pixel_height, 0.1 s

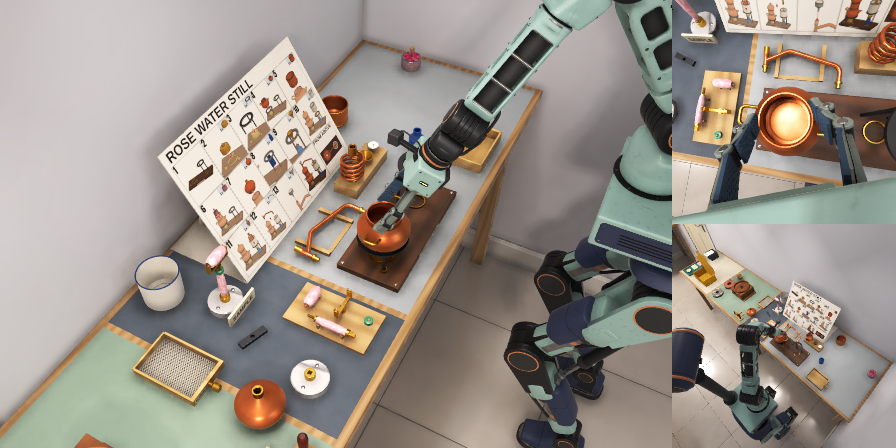R 87 1016 972, -48 88 7, 14 -1 99, 75. Base. Camera 1167, -1 74 68, 100 1 0

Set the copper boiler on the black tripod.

R384210152500500500525 B500500500
